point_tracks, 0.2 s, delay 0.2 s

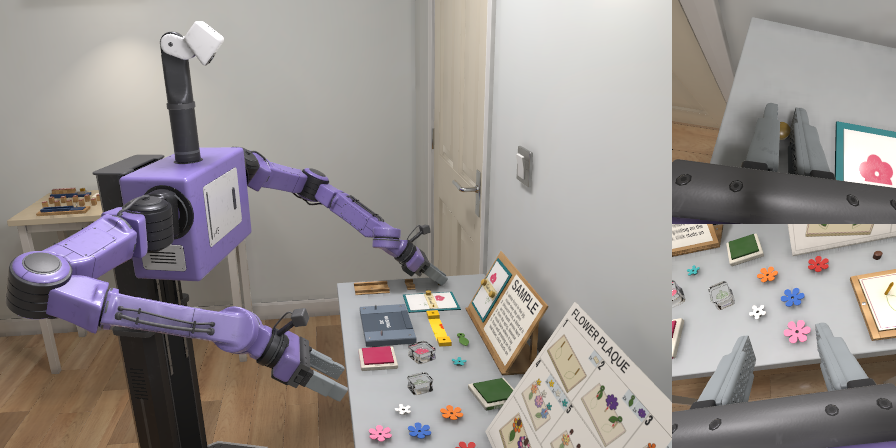R 2 290 1102, 84 49 23, 7 32 -95, 60. L 309 159 1756, 79 57 23, 5 32 -95, 15. Base. Camera 750, -5 -95 -32
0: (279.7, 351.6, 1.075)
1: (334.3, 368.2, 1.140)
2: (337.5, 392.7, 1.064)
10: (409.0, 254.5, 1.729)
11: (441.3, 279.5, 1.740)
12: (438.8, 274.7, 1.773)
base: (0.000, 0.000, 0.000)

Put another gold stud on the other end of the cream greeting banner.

0: (279.7, 351.7, 1.075)
1: (334.3, 368.3, 1.140)
2: (337.5, 392.7, 1.064)
10: (407.7, 248.5, 1.703)
11: (440.0, 272.9, 1.721)
12: (438.5, 270.2, 1.740)
